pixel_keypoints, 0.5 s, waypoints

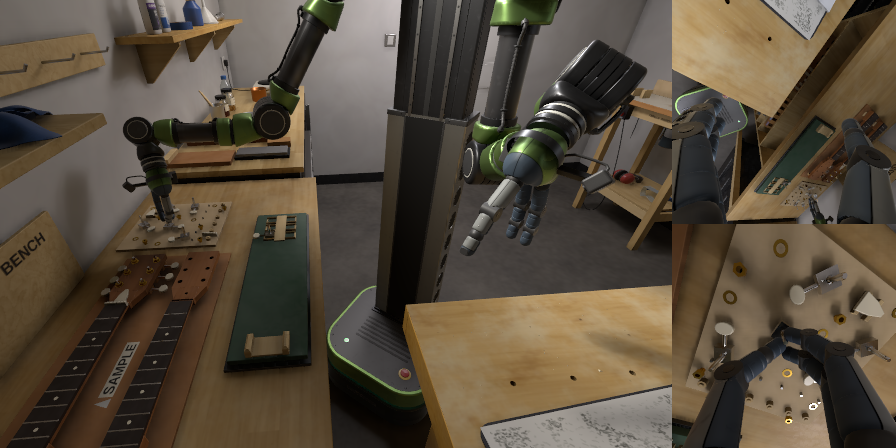R -491 -21 962, -7 83 55, -62 -47 63, 0, tips 0 -6 145, 12 8 147, -12 4 145. L 231 21 470, -22 89 40, -78 8 -62, 126, tips 0 75 145, 12 -74 147, -12 -74 147. Base. Camera 557, -2 -83 -56

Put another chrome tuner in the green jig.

R335403465339466461336461461t500504498i500493498m500499500 L698398500 B500500500
